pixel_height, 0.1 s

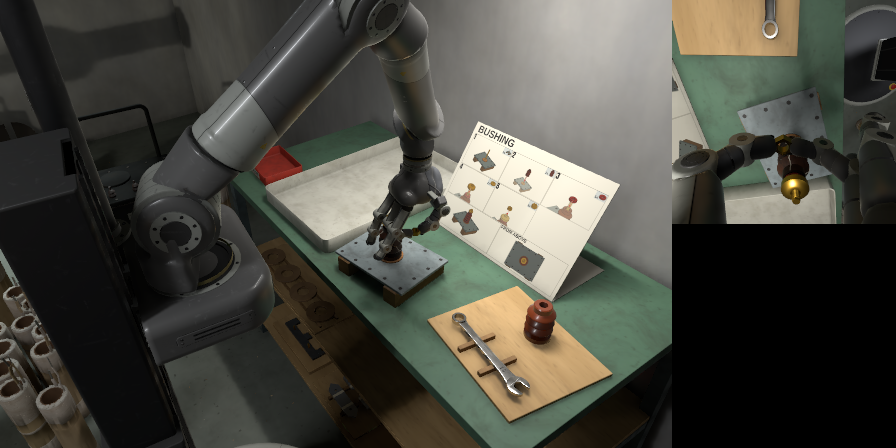R 135 716 958, 0 100 0, -93 0 -36, 13, tips 0 -20 158, 30 103 173, 0 16 160, -30 95 176. Base. Camera 885, -4 58 82, 100 6 0

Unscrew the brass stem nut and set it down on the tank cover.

R414249124500486500487t500509496i500505496m500486492r500500500 B500500500
